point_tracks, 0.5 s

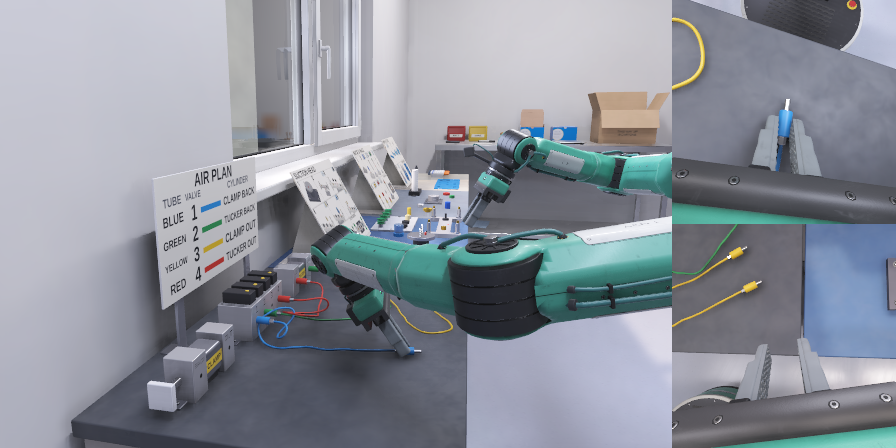R 329 -9 1305, -50 84 21, 6 -21 98, 28. L 118 218 943, 56 82 11, -11 21 -97, 13. Camera 430, -1 -98 -21
0: (495.3, 177.6, 1.280)
1: (469.8, 221.3, 1.282)
2: (466.2, 217.4, 1.328)
10: (363.8, 290.8, 0.929)
11: (401.2, 348.9, 0.927)
12: (400.9, 341.0, 0.959)

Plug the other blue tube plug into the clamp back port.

0: (495.3, 177.6, 1.279)
1: (469.8, 221.3, 1.282)
2: (466.2, 217.4, 1.328)
10: (345.6, 269.4, 0.869)
11: (384.7, 323.5, 0.900)
12: (380.3, 319.1, 0.919)
